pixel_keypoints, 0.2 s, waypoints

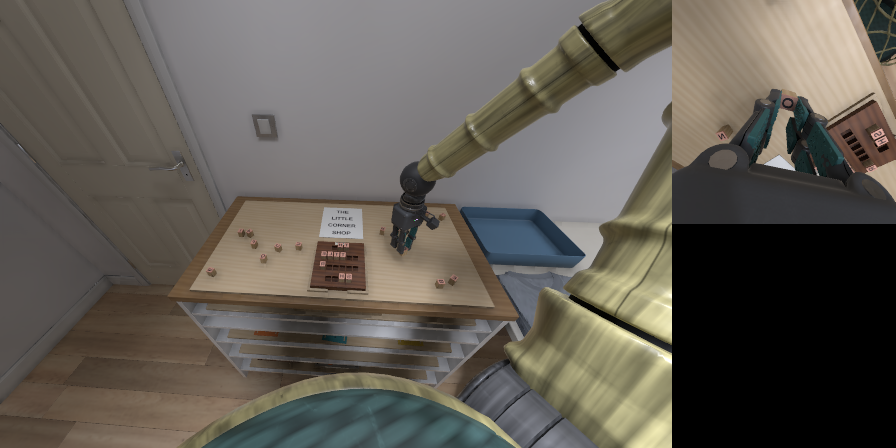R 208 62 713, 1 76 65, -86 34 -38, 19. Head -22 41. Camera 621, 0 -75 -66

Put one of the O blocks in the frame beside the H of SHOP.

R551490476547532476544538481 E501500
